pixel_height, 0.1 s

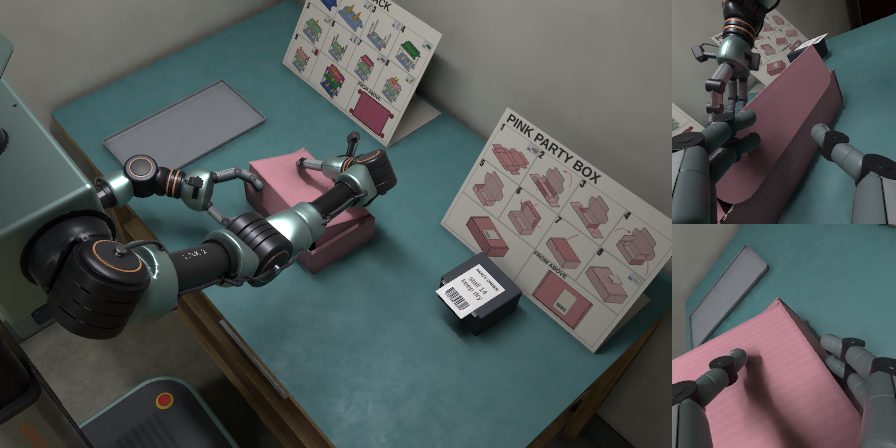R -37 1133 1045, -48 62 62, 85 51 15, 72, tips 0 -44 145, 12 42 146, -12 48 146. L -175 1126 946, 97 21 -11, -21 51 -83, 50, tips 0 35 146, 12 -34 147, -12 -30 146. Base. Camera 1231, 0 79 62, 100 0 0

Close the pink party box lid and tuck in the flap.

R314170094499499500485t500500500i500501500m500476499 L253202100498501502506t500500500i500500500m500489503 B500500500
